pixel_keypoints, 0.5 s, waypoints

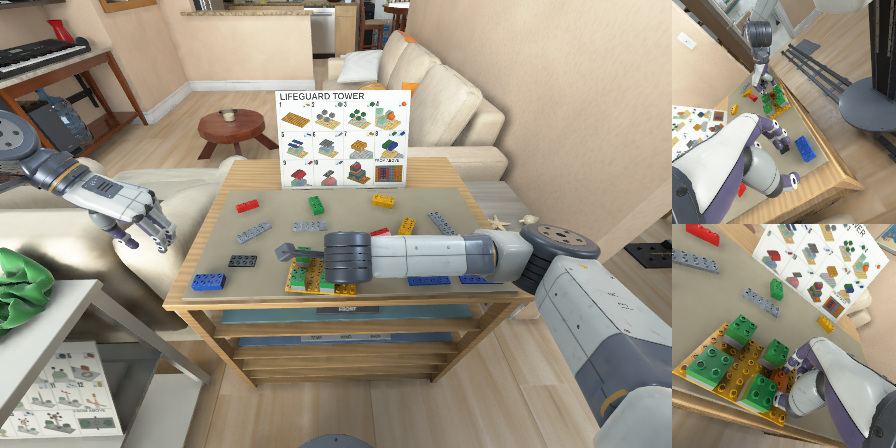R 14 108 576, 0 70 72, 11 -71 69, 14, tips 15 27 124, 15 67 125, 7 45 63, -10 43 56, -22 41 51. L -352 36 470, 0 71 70, -100 0 1, 43, tips 15 -18 124, 24 -76 126, 7 -76 125, -10 -40 66, -21 -40 59. Base. Head 0 45. Camera 521, 0 -71 -71

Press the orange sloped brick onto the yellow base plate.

R506515496505579492506556500t500495500i501505500m500500500r500500500l500500500 L271451501298527500328527501t500501500i501500500m500500500r500500499l500500500 B500500500
